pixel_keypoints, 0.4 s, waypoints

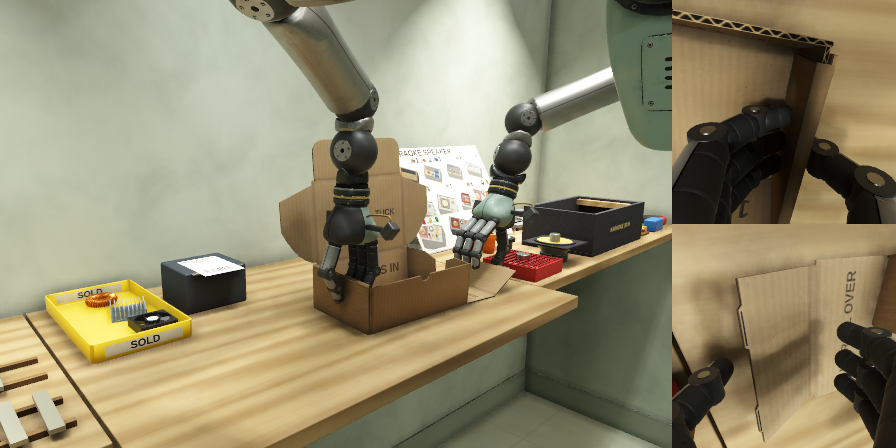R 304 83 1055, -29 96 -4, -75 -25 -61, 80, tips 0 -50 145, 23 49 147, 0 48 147, -23 48 147. L 18 113 844, -4 99 16, -75 7 -66, 3, tips 0 17 144, 23 -2 143, 0 -5 145, -23 -7 145. Base. Camera 321, 0 -98 -19

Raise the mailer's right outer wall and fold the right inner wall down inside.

R661484506654574496627547494t500500500i500500500m500500500r500501500 L513495500506602502513600498t500467481i500510496m500514493r500515494 B500500500
